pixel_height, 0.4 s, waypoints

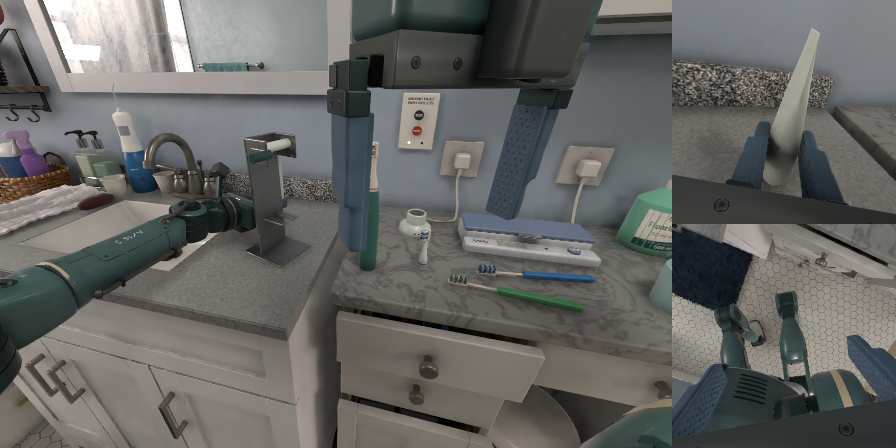R 66 76 164, 0 100 0, 94 0 35, 110. L -140 252 600, 58 15 80, 81 1 -58, 26. Camera 305, 0 46 89, 100 0 0

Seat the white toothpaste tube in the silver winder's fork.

L272194073500500500497
